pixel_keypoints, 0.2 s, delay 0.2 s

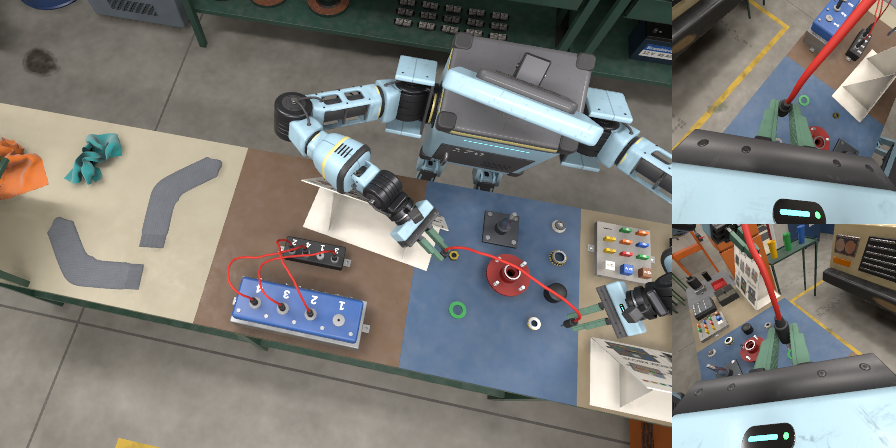R 252 67 1103, 69 70 17, -65 71 -27, 17. L 542 221 1043, -67 40 63, -22 -91 35, 17. Base. Camera 1410, -1 -36 -93

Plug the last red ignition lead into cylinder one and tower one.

R570488500606536498601545502 L793621500735637497738650503 B500436498
